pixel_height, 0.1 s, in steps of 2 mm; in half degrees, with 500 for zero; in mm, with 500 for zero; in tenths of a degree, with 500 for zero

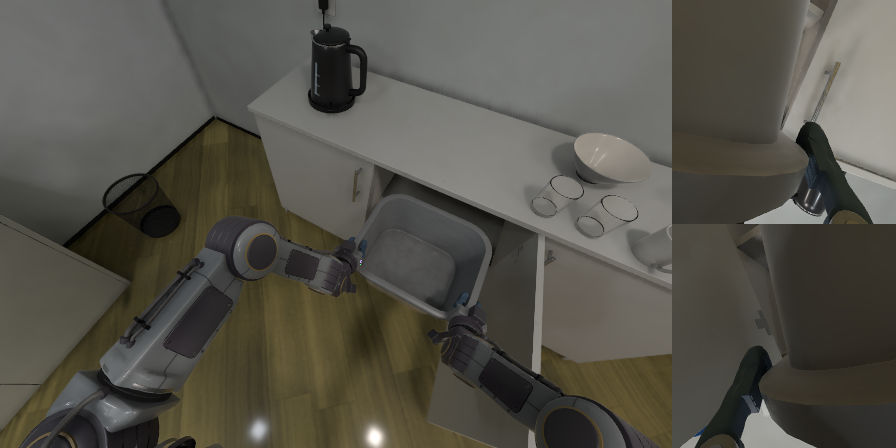R 340 674 183, 50 47 73, -76 -17 63, 19. L 61 673 349, 41 47 78, -91 17 37, 20. Base. Camera 1340, 0 85 53, 100 0 0

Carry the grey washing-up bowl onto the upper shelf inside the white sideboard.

R465304320501500500481 L356247320501502500481 B500500500
